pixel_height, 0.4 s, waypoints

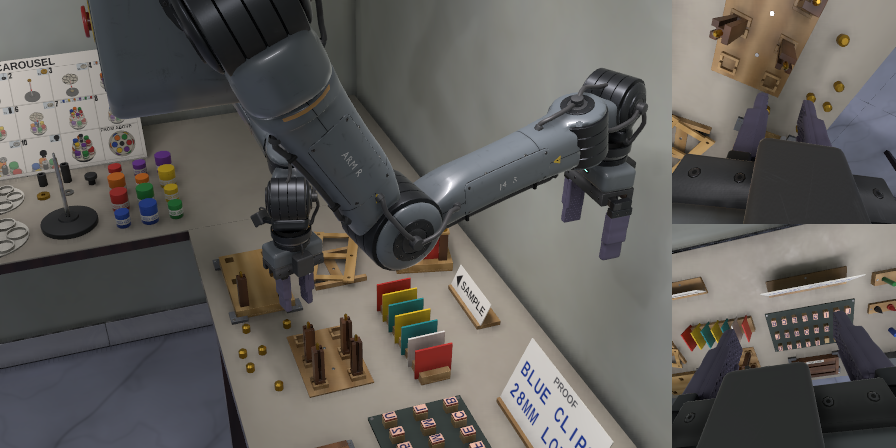R 352 667 1005, 0 100 0, 29 0 -96, 94. L -96 905 1170, 0 100 0, -85 0 -52, 32. Base. Camera 1035, -1 54 84, 100 3 0

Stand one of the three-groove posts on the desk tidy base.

R589230368 L306309121500527500500 B500500500
